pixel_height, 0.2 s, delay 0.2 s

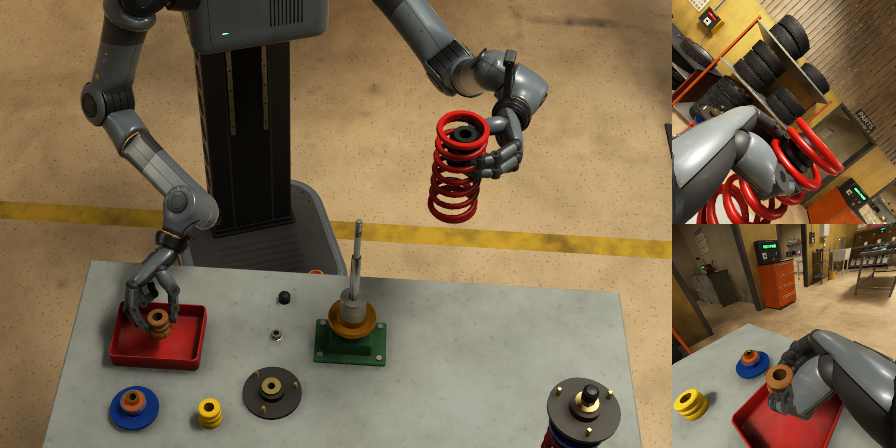R -289 1636 1129, 24 71 -66, -94 0 -34, 34, tips 17 21 123, 26 73 124, 6 71 125, -14 43 56. L 240 1191 1142, -87 0 -50, -50 10 86, 37, tips 19 -11 124, 25 -66 124, 6 -62 125, -14 -43 56. Base. Camera 1725, 2 77 64, 100 -3 0

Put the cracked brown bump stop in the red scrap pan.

R158327059500500500485t501514497i500495499m500492497r500500500 L465154536500500500485t502462492i500511497m500528483r500500501 B500500500
